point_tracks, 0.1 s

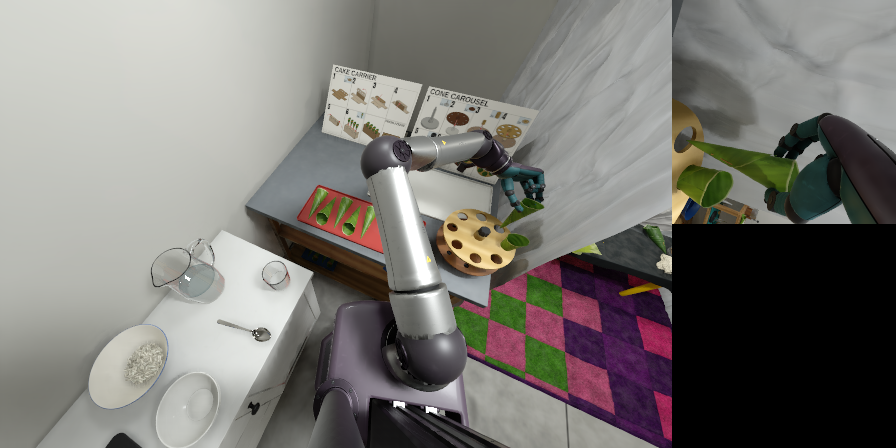R 552 -55 650, 30 95 -2, 94 -29 19, 35, tips 15 22 124, 24 70 125, 7 73 125, -10 41 59, -22 40 54. Base. Head 8 58. Camera 760, 0 -53 -85
0: (511.9, 165.0, 0.653)
1: (517.8, 206.8, 0.645)
2: (532.6, 201.6, 0.655)
3: (0.015, 0.022, 0.124)
4: (0.024, 0.070, 0.125)
5: (0.007, 0.073, 0.125)
6: (-0.010, 0.041, 0.059)
7: (-0.022, 0.040, 0.054)
base: (0.000, 0.000, 0.000)
head: (0.141, 1.012)

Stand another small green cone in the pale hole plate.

0: (505.2, 173.7, 0.680)
1: (511.8, 213.3, 0.677)
2: (522.1, 209.6, 0.684)
3: (0.016, 0.031, 0.122)
4: (0.023, 0.066, 0.124)
5: (0.006, 0.067, 0.124)
6: (-0.010, 0.042, 0.057)
7: (-0.021, 0.041, 0.052)
